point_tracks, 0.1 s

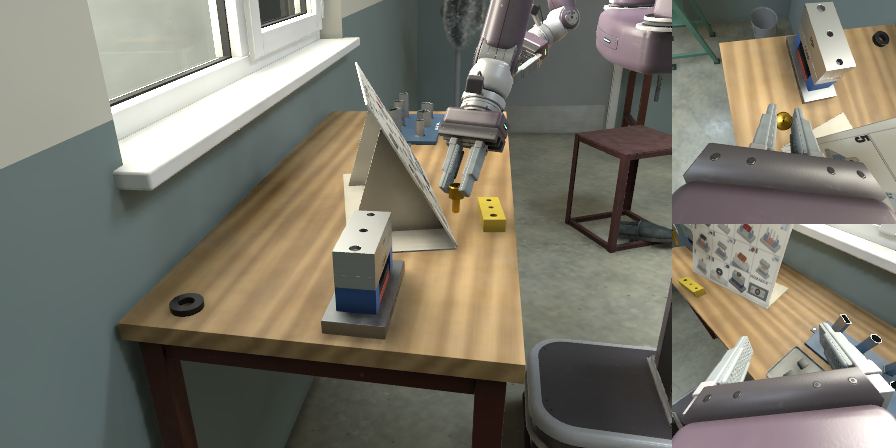R 416 -395 1470, -78 60 -16, -56 -57 61, 94. L 189 -61 911, -33 93 -15, -81 -20 55, 23. Base. Camera 471, -6 -91 -41
0: (533.2, 41.1, 1.489)
1: (515.7, 76.5, 1.435)
2: (482.8, 58.4, 1.504)
10: (477.5, 115.5, 0.930)
11: (442.8, 182.3, 0.923)
12: (467.9, 186.7, 0.900)
base: (0.000, 0.000, 0.000)

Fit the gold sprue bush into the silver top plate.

0: (533.2, 41.1, 1.489)
1: (515.6, 76.6, 1.435)
2: (482.8, 58.4, 1.504)
10: (458.6, 111.6, 0.890)
11: (430.4, 182.9, 0.876)
12: (442.7, 184.9, 0.866)
